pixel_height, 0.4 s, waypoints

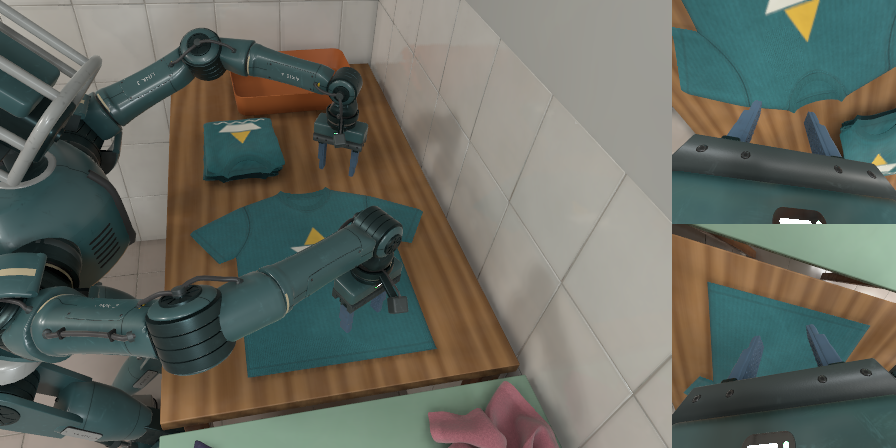R 93 746 529, -1 100 0, -77 0 -64, 61. L 51 746 941, -1 100 0, -96 -1 29, 61. Base. Camera 869, 5 70 71, 100 -6 0

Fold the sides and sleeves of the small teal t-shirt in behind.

R388326075500536499491 L346178070501464499491
